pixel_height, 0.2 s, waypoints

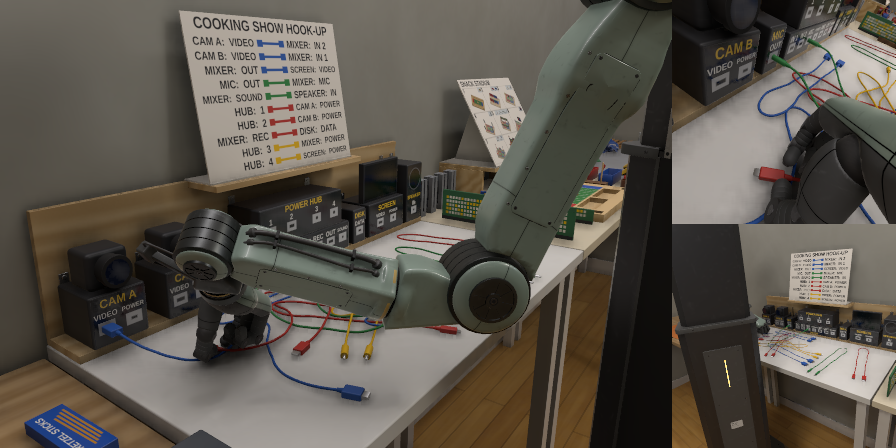R -185 426 774, -29 95 8, 42 5 90, 8, tips 22 37 129, 24 76 131, 8 53 90, -13 48 80. Base. Camera 426, 0 27 96, 100 1 0

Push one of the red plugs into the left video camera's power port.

R218351000501498500501t500500500i500500499m500499500r500500499 B500500500
